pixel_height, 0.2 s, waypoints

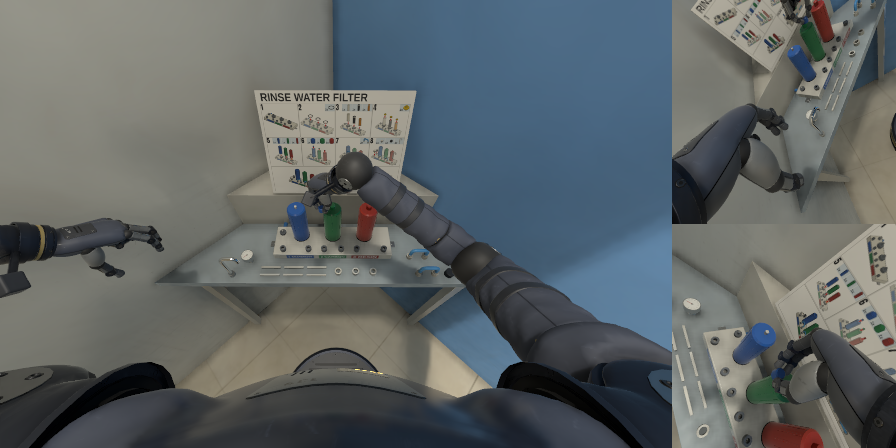R -41 496 407, 1 100 0, -64 1 77, 10, tips 14 34 124, 23 60 125, 6 58 125, -10 42 56, -22 42 51. L -443 454 224, 0 100 1, -62 0 -79, 68, tips 15 -5 124, 24 -89 126, 6 -88 125, -10 -40 66, -22 -39 60. Base. Head 0 55. Camera 737, 0 82 57, 100 0 0

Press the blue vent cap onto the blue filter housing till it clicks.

R304200239501500501490t501510497i499495499m500496498r500500500l501499501 L137257283500500500499i501500500m500499500r500500499l500500499 B500500500
